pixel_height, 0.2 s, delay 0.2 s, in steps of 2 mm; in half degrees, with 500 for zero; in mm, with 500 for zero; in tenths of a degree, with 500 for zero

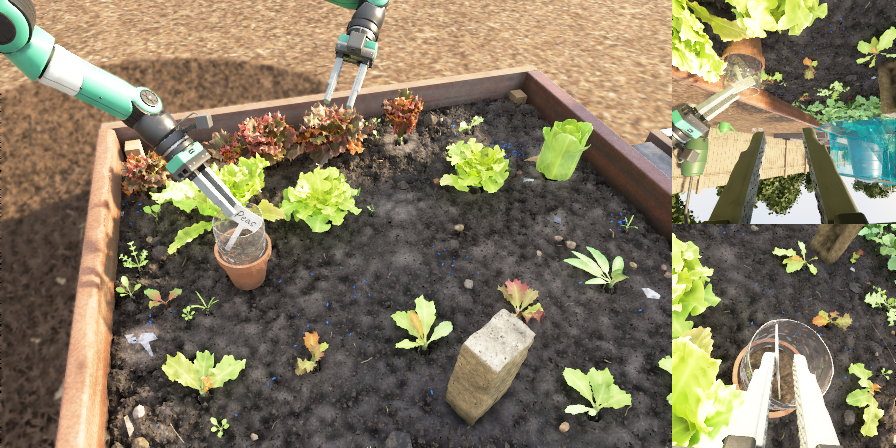R -201 633 686, 64 69 -34, -21 -28 -94, 18. L 9 505 872, -30 50 -81, 95 13 -27, 36. Base. Camera 1000, 0 70 71, 100 0 0

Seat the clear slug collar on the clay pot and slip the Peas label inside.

R223194197500505502500 L338099248500500500500 B500500500
